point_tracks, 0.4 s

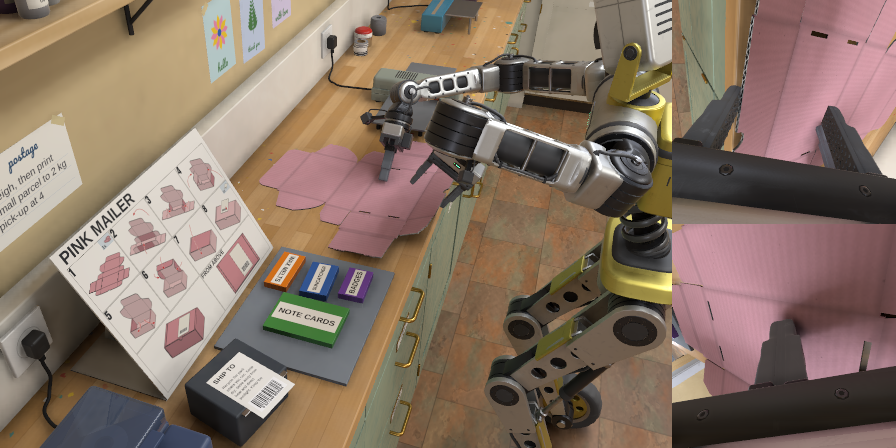R 117 -117 1562, -25 97 1, 21 5 98, 0. L 211 -76 1428, -49 56 66, -78 -62 -6, 75. Base. Camera 862, 0 -80 -60
0: (395.2, 127.5, 1.561)
1: (382.3, 174.6, 1.552)
2: (383.5, 175.6, 1.571)
10: (462.9, 155.2, 1.348)
11: (412.8, 176.0, 1.425)
12: (445.7, 202.3, 1.430)
base: (0.000, 0.000, 0.000)

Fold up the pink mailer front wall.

0: (395.6, 131.1, 1.565)
1: (383.5, 178.4, 1.557)
2: (384.6, 179.2, 1.576)
10: (441.5, 143.0, 1.353)
11: (398.3, 170.3, 1.433)
12: (427.8, 190.3, 1.433)
